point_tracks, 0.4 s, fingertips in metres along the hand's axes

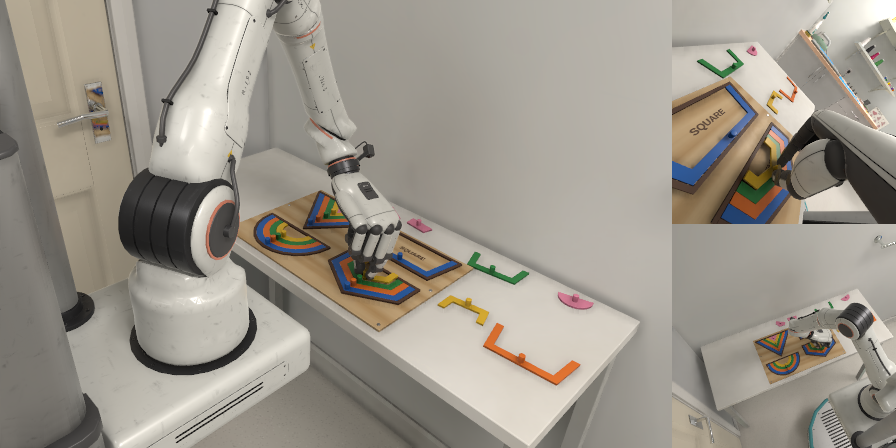R 60 89 1144, -14 91 38, 70 36 -62, 0, tips 21 52 176, 23 79 178, 10 64 89, -14 61 80, -31 59 72. Base. Camera 690, 3 -86 -51
0: (374.9, 212.4, 1.098)
1: (361.3, 265.0, 1.150)
2: (368.5, 269.1, 1.138)
3 thumb: (0.021, 0.052, 0.176)
4 index: (0.023, 0.079, 0.178)
5 middle: (0.010, 0.064, 0.089)
6 ring: (-0.014, 0.061, 0.080)
7 little: (-0.031, 0.059, 0.072)
base: (0.000, 0.000, 0.000)

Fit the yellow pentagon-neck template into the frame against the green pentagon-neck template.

0: (377.2, 212.5, 1.106)
1: (360.9, 265.9, 1.150)
2: (368.1, 269.9, 1.138)
3 thumb: (0.022, 0.062, 0.173)
4 index: (0.024, 0.070, 0.175)
6 ring: (-0.014, 0.061, 0.079)
7 little: (-0.030, 0.059, 0.072)
